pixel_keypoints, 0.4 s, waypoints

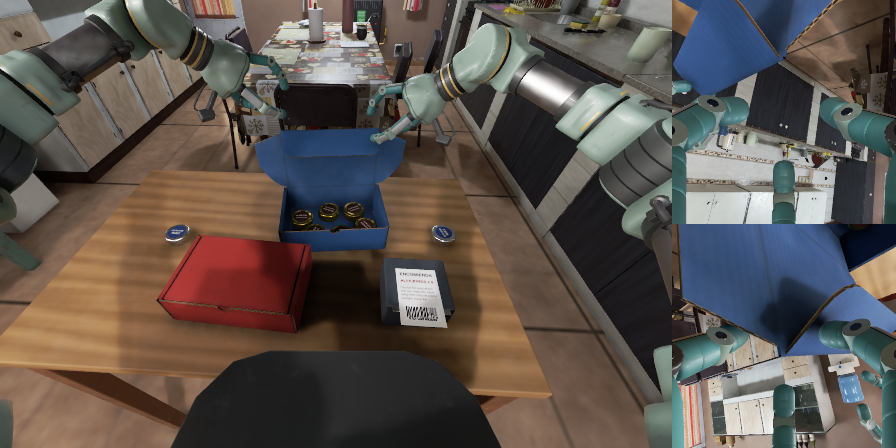R 99 -219 615, -65 23 72, -75 -9 -65, 58, tips 0 -37 147, 32 18 147, -32 18 147. L -128 -257 576, 62 19 76, -78 10 62, 58, tips 0 37 147, 32 -18 147, -32 -19 147. Base. Head 0 45. Camera 517, 0 -70 -71

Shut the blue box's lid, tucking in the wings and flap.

R589311504555363507530346500t500500500i504499501m500500500 L393299551431353542455335547t500500499i500500500m500500499 B500500500
